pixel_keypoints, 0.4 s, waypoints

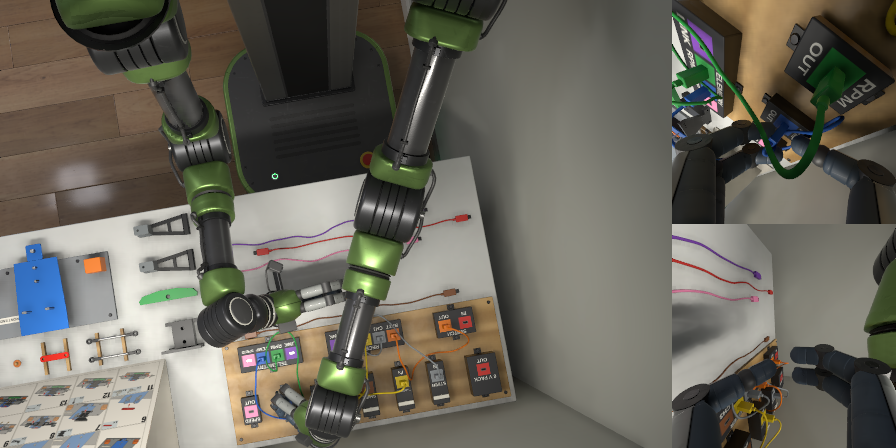R 14 122 1282, 94 -22 27, 23 -19 -95, 13, tips 0 -16 129, 12 15 130, -12 15 131. L -100 357 1344, -57 -1 82, 48 81 34, 11, tips 0 16 130, 12 -17 132, -12 -7 126. Base. Camera 1401, 0 -8 -100

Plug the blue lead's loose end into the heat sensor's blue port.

R444621500504599502509595498t500500500i500500500m500500500 L482793493453780494443759492t500500500i500503498m500489506 B500500500
